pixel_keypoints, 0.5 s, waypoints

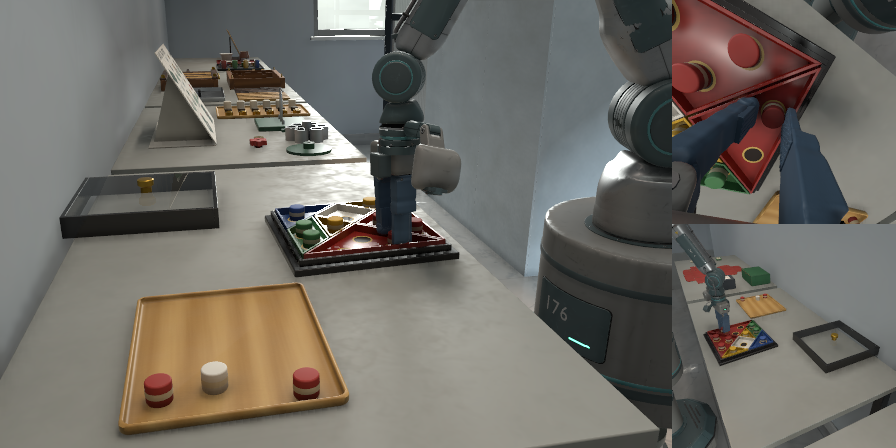R 103 17 1013, 3 97 25, 41 22 -89, 32. Base. Camera 394, 0 -94 -33

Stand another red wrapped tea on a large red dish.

R562388490556494489570504492 B500500500
